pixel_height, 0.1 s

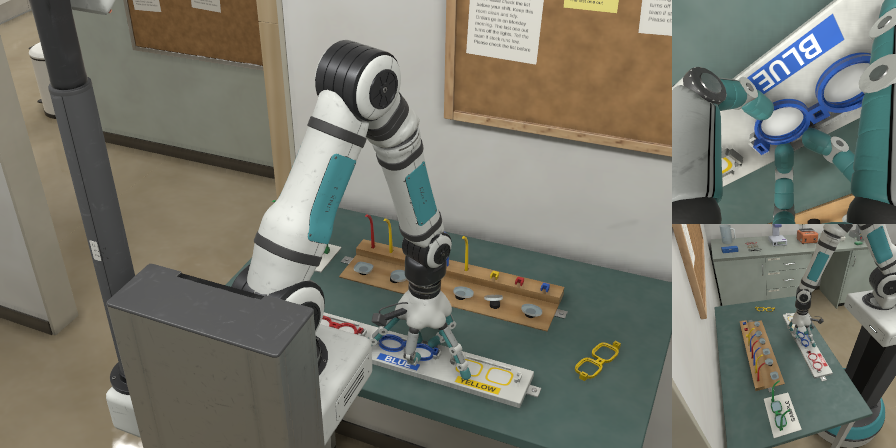R 110 1126 1251, -3 100 0, 43 1 90, 35, tips 0 -28 133, 102 -33 138, 15 20 132, -14 20 133, -101 -33 138. Base. Camera 1146, -3 55 84, 100 5 0

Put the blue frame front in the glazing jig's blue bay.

R420351017502500502503t500498500i502499498m500501500r500501500l501501501
